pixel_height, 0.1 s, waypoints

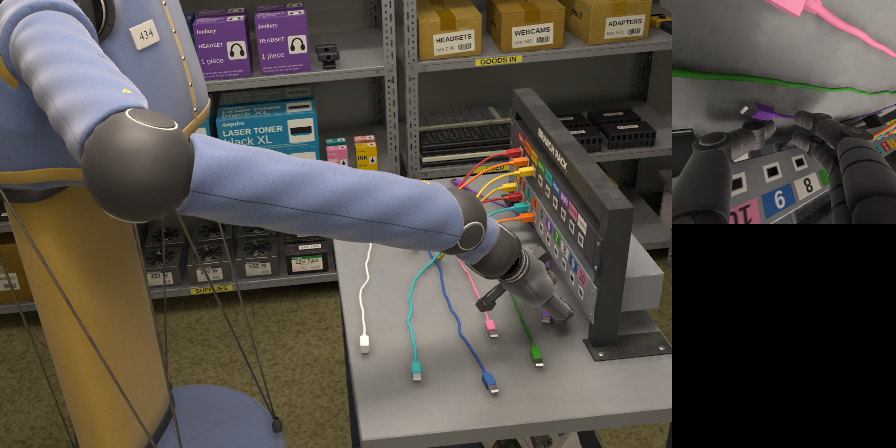R 304 774 1096, 49 69 54, -42 -35 84, 22, tips 0 -23 176, 15 22 178, -15 22 178. Base. Camera 802, -3 49 87, 100 7 0

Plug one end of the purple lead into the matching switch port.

R540294028500500500501t500499500i500500500m500500500 B500500500
